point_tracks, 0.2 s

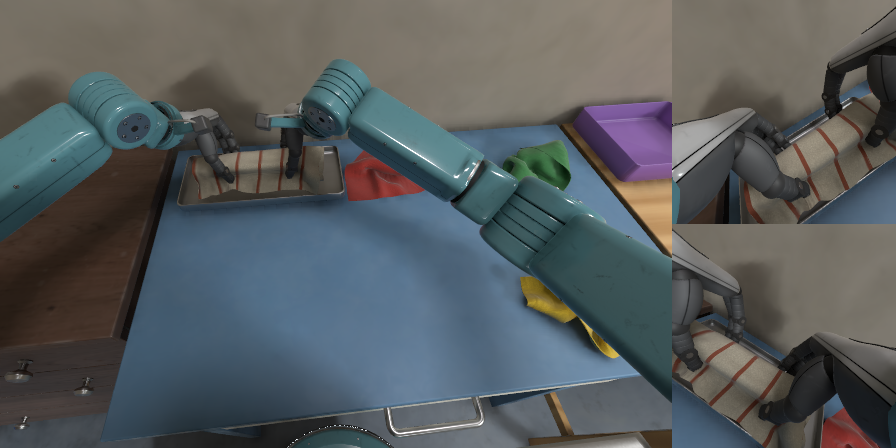R -90 -128 592, -31 58 75, -16 -81 56, 42, tips 15 7 124, 21 64 126, 4 63 126. L -195 -120 587, 31 53 79, 5 82 -57, 42, tips 15 -5 124, 21 -62 126, 4 -63 126. Base. Head -6 54. Camera 1261, 0 -58 -81
0: (301.8, 98.9, 0.502)
1: (288.7, 166.6, 0.575)
2: (286.1, 143.9, 0.610)
3: (0.015, 0.007, 0.124)
4: (0.021, 0.064, 0.126)
5: (0.004, 0.063, 0.126)
10: (186.8, 105.7, 0.492)
11: (228.1, 171.0, 0.569)
12: (232.9, 147.5, 0.604)
13: (0.015, -0.005, 0.124)
14: (0.021, -0.062, 0.126)
15: (0.004, -0.063, 0.126)
base: (0.000, 0.000, 0.000)
head: (-0.100, 0.948)

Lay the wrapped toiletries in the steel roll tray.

0: (299.0, 99.4, 0.524)
1: (286.3, 161.6, 0.602)
2: (284.5, 145.1, 0.628)
3: (0.015, 0.021, 0.124)
4: (0.021, 0.055, 0.124)
5: (0.004, 0.059, 0.125)
10: (188.1, 105.9, 0.514)
11: (228.3, 165.8, 0.595)
12: (231.8, 148.6, 0.622)
13: (0.015, -0.015, 0.124)
14: (0.021, -0.057, 0.125)
15: (0.004, -0.058, 0.125)
